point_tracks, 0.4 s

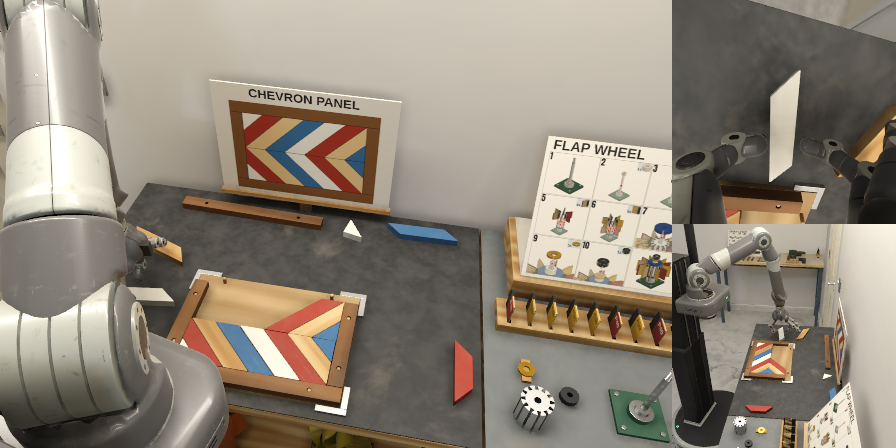R -428 138 1168, -2 68 73, 3 -73 68, 39, tips 0 -32 158, 30 125 156, 0 30 160, -30 125 157. Base. Camera 1794, 3 -73 -69
0: (119.0, 251.5, 1.081)
1: (129.9, 299.5, 1.148)
2: (137.6, 276.9, 1.188)
3: (0.000, -0.032, 0.158)
4: (0.030, 0.125, 0.156)
5: (0.000, 0.030, 0.160)
6: (-0.030, 0.125, 0.157)
base: (0.000, 0.000, 0.000)

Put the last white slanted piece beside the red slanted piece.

0: (119.4, 253.0, 1.083)
1: (130.8, 298.9, 1.154)
2: (137.4, 279.8, 1.188)
3: (0.000, -0.027, 0.158)
4: (0.030, 0.126, 0.156)
5: (0.000, 0.025, 0.160)
6: (-0.030, 0.124, 0.157)
